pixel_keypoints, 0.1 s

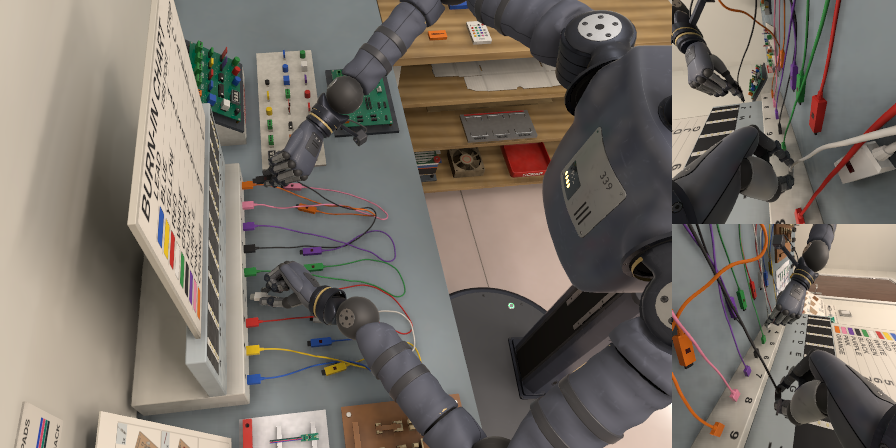R -133 -93 1070, -84 35 42, 4 80 -60, 0, tips 11 35 125, 17 57 127, 7 43 64, -10 41 57, -22 41 52. L -136 137 1031, -84 34 41, 16 89 -42, 1, tips 12 -35 125, 22 -57 127, 7 -44 64, -10 -40 57, -21 -41 52. Base. Camera 992, 2 -53 -85

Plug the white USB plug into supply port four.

R462394502415428499414435502t504517495i501484495m500500499r500501499l500501499 L479576501429609502428597500t504486496i496515494m500499498r499500500l500500499 B500500500
